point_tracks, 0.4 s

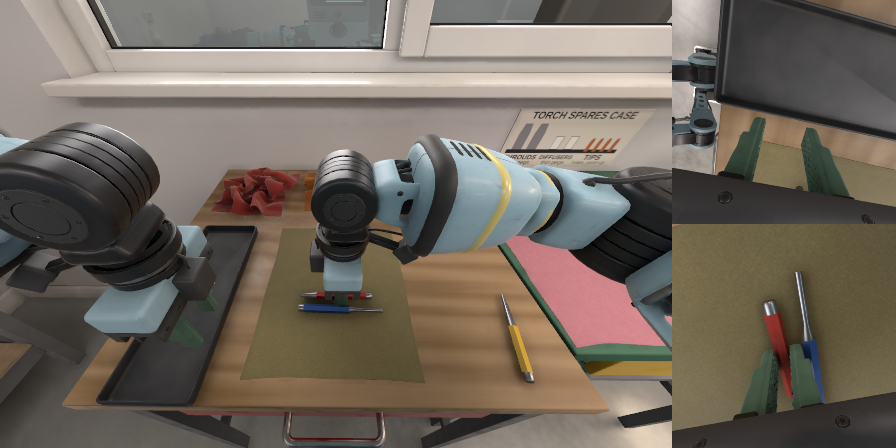R 8 118 396, 0 74 67, -1 67 -74, 13. L -180 127 305, 0 74 67, 1 -67 74, 36. Base. Head 0 42. Camera 1149, 0 -74 -67
0: (341.6, 244.0, 0.316)
1: (339.9, 283.6, 0.408)
2: (340.0, 300.8, 0.384)
10: (149.7, 262.6, 0.224)
11: (207.3, 299.9, 0.326)
12: (188.4, 342.0, 0.284)
base: (0.000, 0.000, 0.000)
head: (-0.002, 0.733)

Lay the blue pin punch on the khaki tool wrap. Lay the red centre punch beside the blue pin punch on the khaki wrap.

0: (341.6, 244.0, 0.316)
1: (339.9, 279.9, 0.414)
2: (340.0, 305.0, 0.378)
